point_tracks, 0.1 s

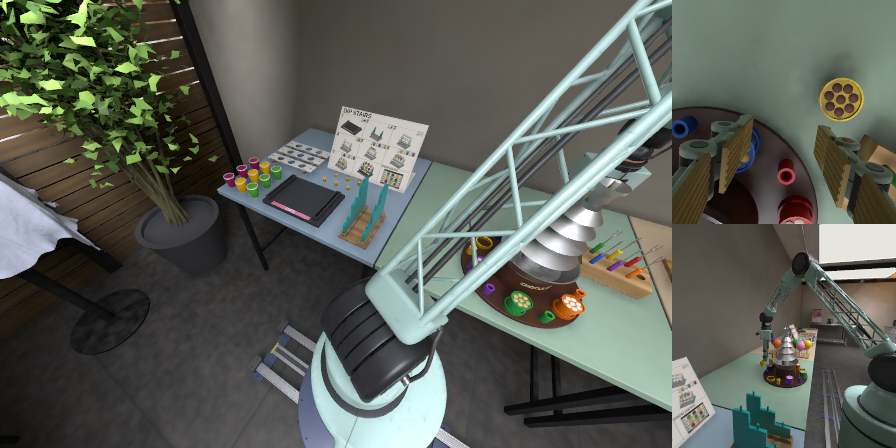R 752 -2 788, -1 68 73, 96 22 -19, 68. Base. Camera 1443, 0 -68 -73
0: (580.9, 195.5, 0.700)
1: (538.9, 219.6, 0.796)
2: (567.9, 225.1, 0.779)
base: (0.000, 0.000, 0.000)

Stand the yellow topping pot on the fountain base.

0: (591.2, 194.2, 0.713)
1: (549.4, 219.3, 0.805)
2: (576.8, 222.1, 0.796)
